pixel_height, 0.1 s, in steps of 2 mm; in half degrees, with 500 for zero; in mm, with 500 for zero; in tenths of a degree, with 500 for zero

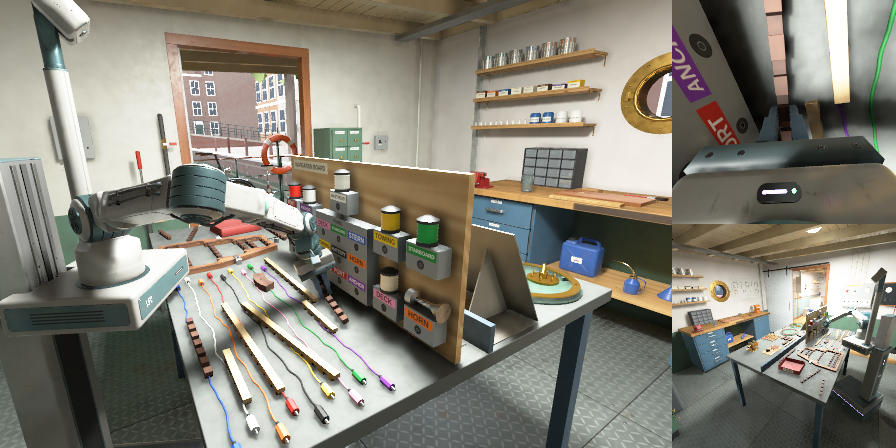R -44 460 954, 27 96 11, -90 29 -33, 15. Base. Camera 1348, -1 25 97, 100 2 0

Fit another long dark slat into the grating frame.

R323289447500500500485 B500500500
